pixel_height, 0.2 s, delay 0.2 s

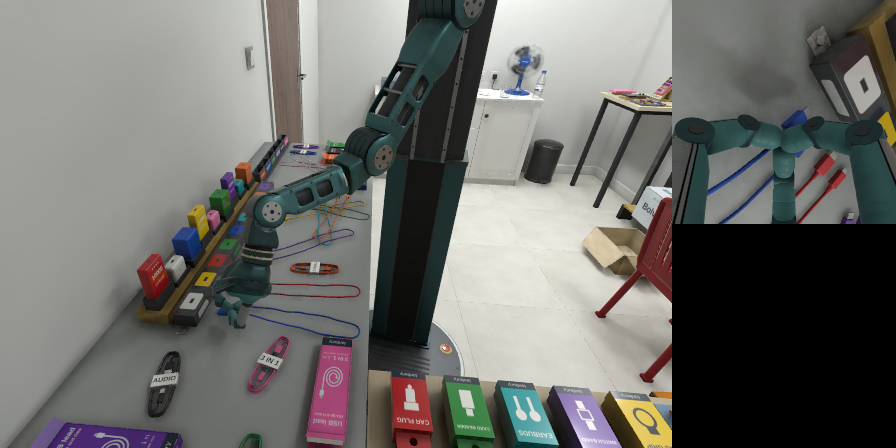R -217 552 531, -47 88 7, -30 -24 92, 1, tips 0 -10 137, 5 3 135, -9 5 136. Base. Camera 580, 1 53 85, 100 -1 0

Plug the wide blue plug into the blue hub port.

R228300050508483500499t500509494i492495493m510494492
